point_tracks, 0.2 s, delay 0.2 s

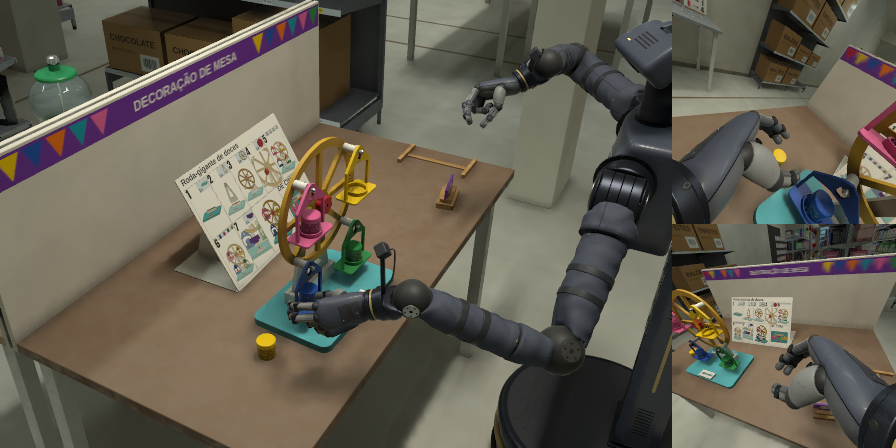R 348 -256 1757, -40 91 -8, -87 -35 35, 20, tips 15 29 124, 24 64 126, 6 64 125, -10 40 66, -21 39 59. L -57 155 1413, -58 -1 81, 77 -32 55, 50, tips 15 -14 125, 24 -80 126, 6 -79 125, -10 -40 66, -21 -39 59. Base. Camera 1049, 0 -84 -54
0: (494.5, 75.8, 1.767)
1: (483.6, 121.8, 1.750)
2: (468.5, 117.1, 1.764)
3: (0.015, 0.029, 0.124)
4: (0.024, 0.064, 0.126)
5: (0.006, 0.064, 0.125)
6: (-0.010, 0.040, 0.066)
7: (-0.021, 0.039, 0.059)
10: (341.8, 307.5, 1.315)
11: (319.9, 294.5, 1.432)
12: (291.9, 307.8, 1.394)
13: (0.015, -0.014, 0.125)
14: (0.024, -0.080, 0.126)
15: (0.006, -0.079, 0.125)
16: (-0.010, -0.040, 0.066)
17: (-0.021, -0.039, 0.059)
base: (0.000, 0.000, 0.000)

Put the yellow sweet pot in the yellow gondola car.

0: (494.5, 75.9, 1.767)
1: (483.6, 121.9, 1.750)
2: (468.5, 117.1, 1.764)
3: (0.015, 0.029, 0.125)
4: (0.024, 0.065, 0.126)
10: (312.9, 347.4, 1.328)
11: (298.3, 332.7, 1.448)
12: (268.7, 346.2, 1.413)
17: (-0.022, -0.039, 0.059)
